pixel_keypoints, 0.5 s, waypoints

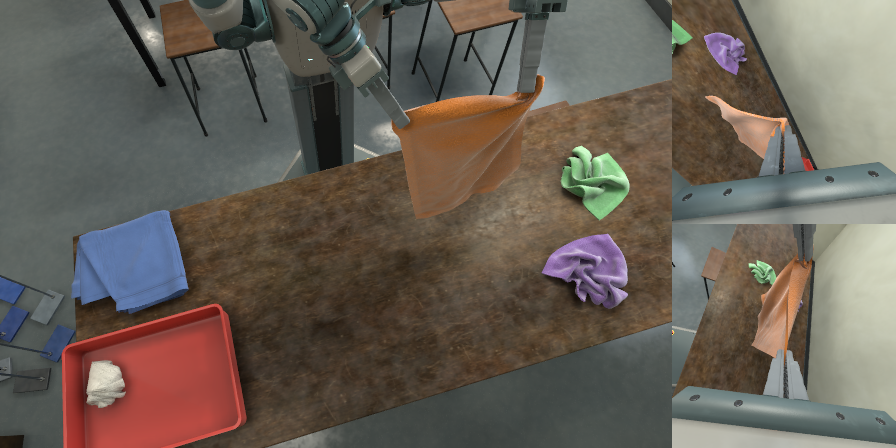R 116 -192 787, 57 49 65, 24 66 -71, 3. L 343 -251 783, 3 90 44, -10 44 -89, 3. Base. Camera 1238, -4 -40 -91

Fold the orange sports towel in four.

R528268501561337499565344503 L698182500690292503687290497 B500500500
